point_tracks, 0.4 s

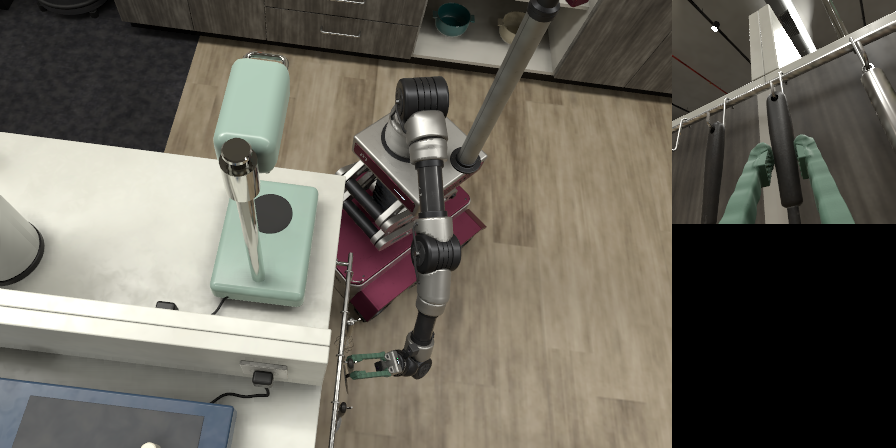R 47 350 1280, -67 -14 -73, -24 -89 39, 20. Camera 1412, 7 -45 -89
0: (383.7, 363.3, 1.367)
1: (356.4, 374.1, 1.272)
2: (352.2, 357.9, 1.287)

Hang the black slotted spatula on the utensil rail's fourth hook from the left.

0: (383.5, 363.3, 1.368)
1: (357.8, 380.5, 1.267)
2: (350.6, 352.4, 1.293)
